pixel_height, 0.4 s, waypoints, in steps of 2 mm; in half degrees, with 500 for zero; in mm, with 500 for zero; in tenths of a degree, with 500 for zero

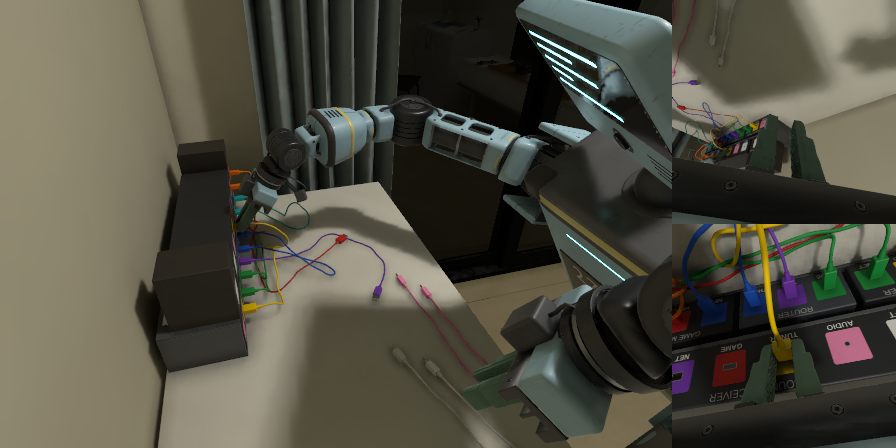R -232 515 773, -56 82 -14, 25 1 -97, 18. L 132 339 225, -39 86 32, -63 0 -77, 14. Base. Camera 1433, -1 56 83, 100 2 0

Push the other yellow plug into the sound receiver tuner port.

R240223459500500502513 L480387546500500499500 B501500501
